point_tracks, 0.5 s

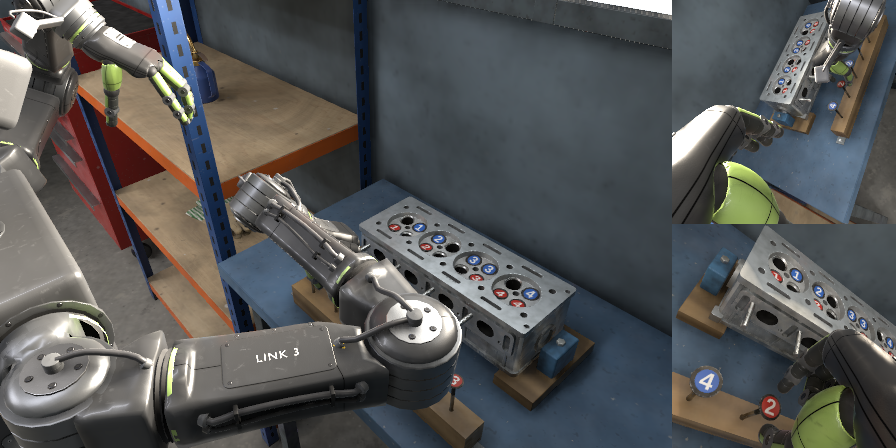R -6 86 870, 6 80 59, 87 -34 37, 19, tips 15 23 124, 15 70 126, 6 43 75, -10 40 66, -22 39 60. L -294 -166 830, 6 80 59, -100 3 6, 96, tips 15 12 123, 21 -106 124, 4 -106 125, -13 -107 122, -28 -104 102. Base. Camera 718, -6 -80 -60
0: (326.5, 216.2, 0.799)
1: (321.2, 279.9, 0.863)
2: (341.8, 271.0, 0.877)
3: (0.015, 0.023, 0.124)
4: (0.015, 0.070, 0.126)
5: (0.006, 0.043, 0.075)
6: (-0.010, 0.040, 0.066)
7: (-0.022, 0.039, 0.060)
10: (124.5, 39.9, 0.759)
11: (111.2, 118.8, 0.833)
12: (183.6, 115.5, 0.826)
13: (0.015, 0.012, 0.123)
14: (0.021, -0.106, 0.124)
15: (0.004, -0.106, 0.125)
16: (-0.013, -0.107, 0.122)
17: (-0.028, -0.104, 0.102)
base: (0.000, 0.000, 0.000)

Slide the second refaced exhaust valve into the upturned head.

0: (328.2, 230.6, 0.816)
1: (325.9, 290.8, 0.882)
2: (340.4, 284.3, 0.893)
3: (0.015, 0.029, 0.124)
4: (0.015, 0.060, 0.126)
5: (0.007, 0.044, 0.074)
7: (-0.021, 0.039, 0.060)
10: (124.7, 40.5, 0.759)
11: (111.3, 119.4, 0.833)
12: (183.7, 116.0, 0.827)
